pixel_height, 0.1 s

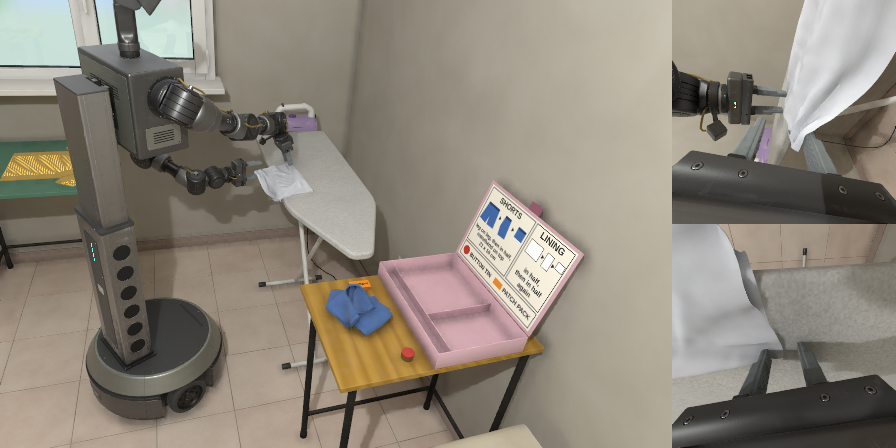R -132 953 2040, 27 95 14, -47 1 89, 37. L -253 955 1935, 79 4 61, -3 100 -3, 50. Base. Camera 1049, 5 53 85, 100 -9 0

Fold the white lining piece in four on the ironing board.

R287160094500500500499 L259168091500500500495 B500500500
